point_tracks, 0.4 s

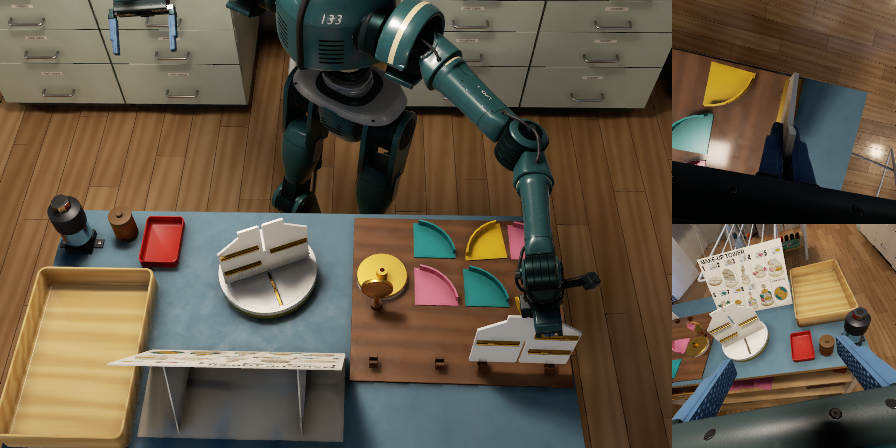R -407 -376 1630, 7 100 -1, -100 7 1, 110. L 407 198 1467, 28 55 79, -4 83 -56, 5. Base. Camera 1527, -2 -57 -82
0: (140.2, -9.9, 1.631)
1: (174.2, 44.1, 1.629)
2: (113.3, 48.3, 1.630)
10: (543.7, 296.7, 1.373)
11: (548.3, 332.4, 1.460)
12: (546.8, 320.7, 1.474)
base: (0.000, 0.000, 0.000)

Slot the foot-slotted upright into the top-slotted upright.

0: (140.1, -10.0, 1.631)
1: (174.2, 44.1, 1.630)
2: (113.3, 48.2, 1.630)
10: (530.9, 272.6, 1.317)
11: (535.4, 313.2, 1.402)
12: (536.6, 303.8, 1.413)
